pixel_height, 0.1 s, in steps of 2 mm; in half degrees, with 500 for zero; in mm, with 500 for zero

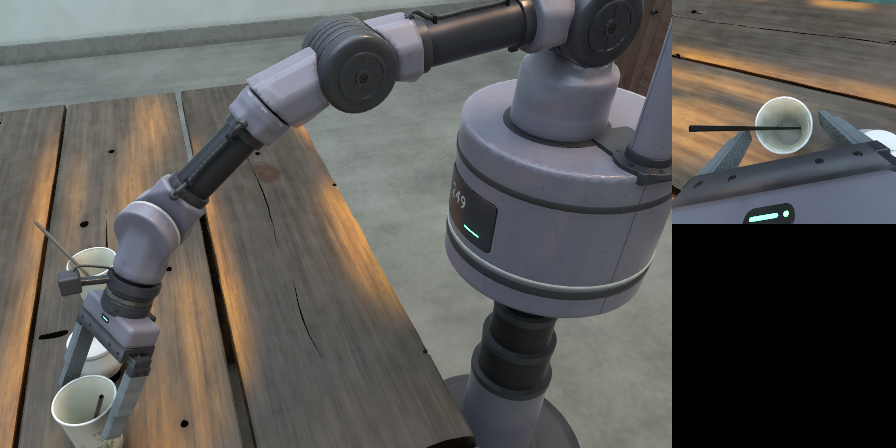R -333 673 513, -38 84 -39, -72 0 70, 110. Camera 1517, 0 59 81, 100 0 0

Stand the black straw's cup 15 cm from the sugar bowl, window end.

R102369442500500499500
